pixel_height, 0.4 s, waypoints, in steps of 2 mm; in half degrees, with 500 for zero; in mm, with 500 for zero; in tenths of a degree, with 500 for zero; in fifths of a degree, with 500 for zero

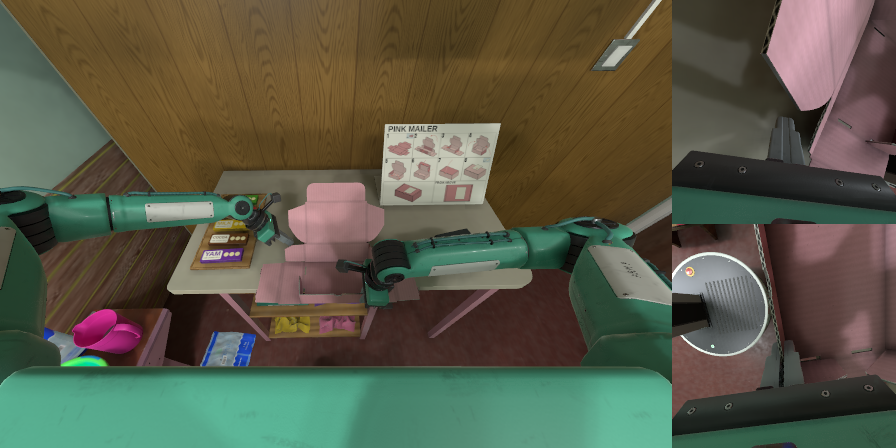R 78 615 244, -17 98 1, -2 -2 100, 3. L -159 621 442, 57 82 2, 33 -20 -92, 0. Base. Head 0 50. Camera 1505, 0 77 64, 100 0 0

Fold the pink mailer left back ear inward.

R363297445500500500497 L287241443500496500500 B500500500
